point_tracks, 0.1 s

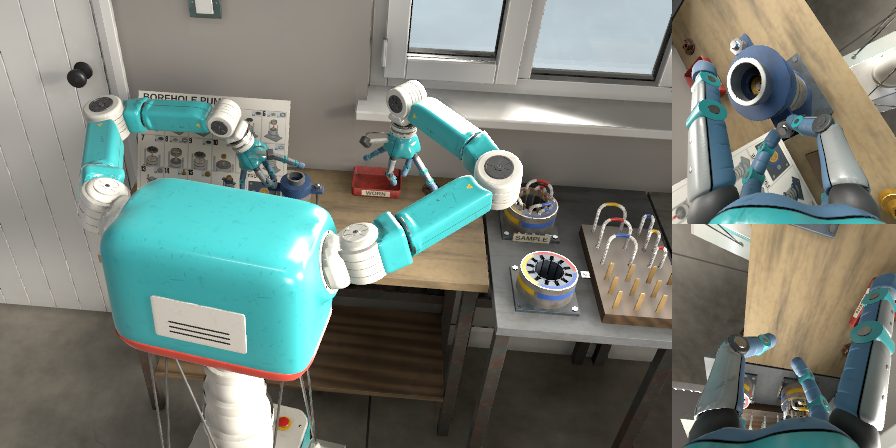R 152 -115 1702, -2 76 65, 61 -51 61, 28, tips 0 -21 124, 96 0 109, 0 21 123, -96 0 108. L -159 -107 1778, 48 66 58, 6 64 -77, 13, tips 0 13 123, 86 0 117, 0 -14 124, -88 0 115. Camera 1247, 2 -76 -65
0: (402.1, 133.4, 1.624)
1: (392.4, 180.1, 1.687)
2: (403.5, 170.6, 1.717)
3: (0.000, -0.021, 0.124)
4: (0.096, 0.000, 0.109)
5: (0.000, 0.021, 0.123)
6: (-0.096, 0.000, 0.108)
10: (245.2, 146.1, 1.708)
11: (271.8, 184.3, 1.765)
12: (271.9, 176.6, 1.790)
13: (0.000, 0.013, 0.123)
14: (0.086, 0.000, 0.117)
15: (0.000, -0.014, 0.124)
16: (-0.088, 0.000, 0.115)

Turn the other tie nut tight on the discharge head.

0: (402.0, 133.4, 1.624)
1: (392.3, 180.0, 1.687)
2: (403.4, 170.6, 1.717)
6: (-0.096, 0.000, 0.109)
10: (245.8, 146.2, 1.710)
11: (272.3, 183.1, 1.771)
12: (272.5, 178.4, 1.787)
13: (0.000, -0.002, 0.114)
14: (0.084, 0.000, 0.118)
15: (0.000, 0.011, 0.108)
16: (-0.082, 0.000, 0.119)
